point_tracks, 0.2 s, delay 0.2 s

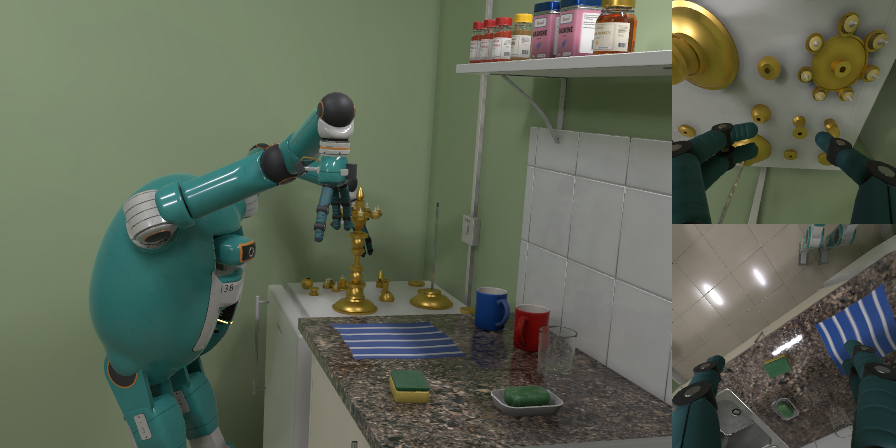R -9 9 1549, -4 99 17, 31 -14 94, 126, tips 0 -75 146, 12 74 147, -12 74 147. L 92 95 2457, 25 95 16, -16 -12 98, 59, tips 0 42 142, 12 -34 134, -12 -33 133. Base. Camera 633, 4 -99 -17
0: (332.9, 167.7, 1.529)
1: (318.3, 233.1, 1.480)
2: (341.3, 222.2, 1.618)
3: (0.000, -0.075, 0.146)
4: (0.012, 0.074, 0.147)
5: (-0.012, 0.074, 0.147)
10: (354.3, 216.7, 2.438)
11: (361.4, 250.8, 2.496)
12: (366.2, 254.7, 2.419)
13: (0.000, 0.042, 0.142)
14: (0.012, -0.034, 0.134)
15: (-0.012, -0.033, 0.133)
base: (0.000, 0.000, 0.000)

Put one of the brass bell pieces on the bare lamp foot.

0: (332.9, 167.8, 1.529)
1: (318.3, 233.2, 1.480)
2: (341.3, 222.2, 1.618)
10: (359.4, 222.1, 2.444)
11: (370.8, 256.8, 2.486)
12: (368.8, 260.0, 2.417)
13: (0.000, 0.034, 0.131)
14: (0.012, -0.032, 0.131)
15: (-0.012, -0.032, 0.131)
